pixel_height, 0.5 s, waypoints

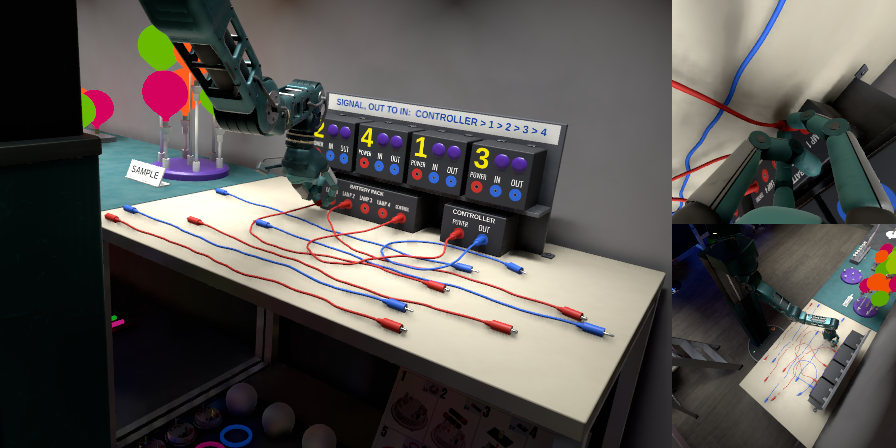R -11 337 1249, 33 83 45, 49 -56 67, 21, tips 0 30 107, 11 7 150, -11 7 150. Base. Camera 367, 2 29 96, 100 -8 0

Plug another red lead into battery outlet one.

R322199032500500500499t500500500i478488484m523487483 B500500500
